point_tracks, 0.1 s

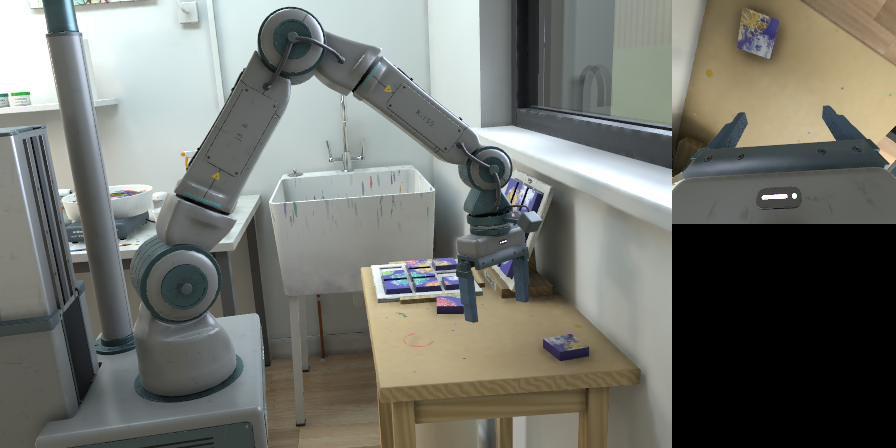R 264 131 953, 13 98 16, -83 20 -52, 110. Camera 434, -8 -97 -25
0: (489.6, 231.3, 0.934)
1: (522.8, 292.8, 0.986)
2: (467.8, 313.9, 0.919)

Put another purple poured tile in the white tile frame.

0: (521.8, 240.5, 0.887)
1: (560.3, 307.7, 0.926)
2: (490.4, 324.5, 0.886)
